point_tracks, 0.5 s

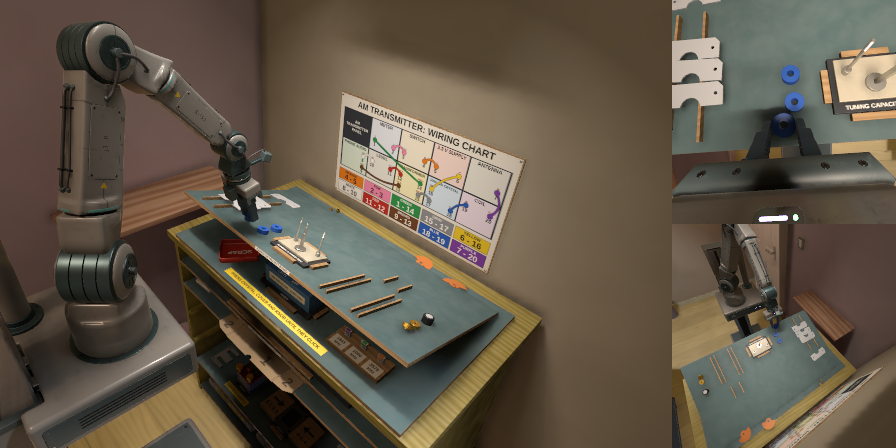R -235 -29 1211, 8 73 68, 70 45 -56, 32. Base. Camera 1700, 7 -83 -56
0: (238.3, 177.3, 1.129)
1: (243.0, 208.3, 1.226)
2: (254.2, 216.6, 1.197)
base: (0.000, 0.000, 0.000)

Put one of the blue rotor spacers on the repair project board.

0: (200.9, 193.4, 1.089)
1: (213.1, 221.9, 1.190)
2: (223.3, 230.1, 1.162)
